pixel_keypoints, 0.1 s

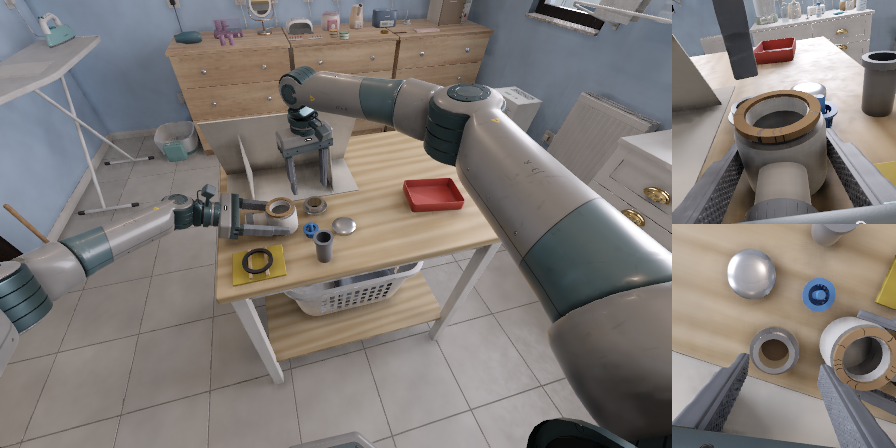R -75 -108 782, 0 69 73, -90 31 -29, 75. L -151 -14 798, 91 7 41, 25 70 -67, 83. Camera 596, 0 -69 -72

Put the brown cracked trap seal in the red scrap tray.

R452381443468436443446446455 L401486501448509506444475497
